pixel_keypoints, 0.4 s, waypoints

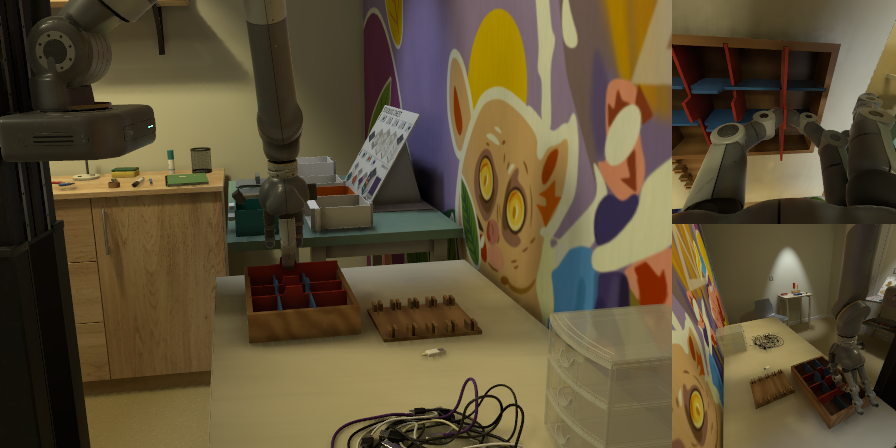R -99 68 1382, 3 94 33, -15 -32 93, 0, tips 0 -11 175, 30 103 173, 0 9 177, -30 99 175. Camera 482, -2 -97 -24

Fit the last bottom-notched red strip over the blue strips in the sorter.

R448472502451557502451552502t500523487i500506497m500463477r500500500
